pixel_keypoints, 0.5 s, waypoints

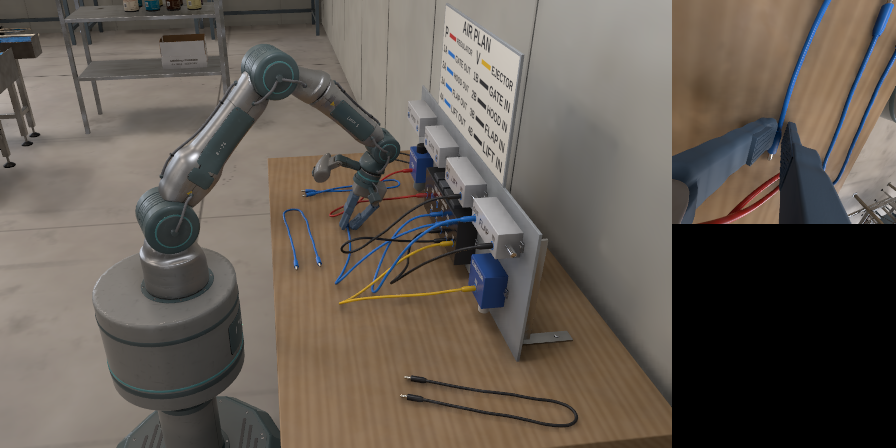R 27 1 1694, -37 82 43, -92 -29 -26, 11. Base. Camera 1663, -1 -87 -50

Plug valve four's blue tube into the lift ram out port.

R526449503 B500500500
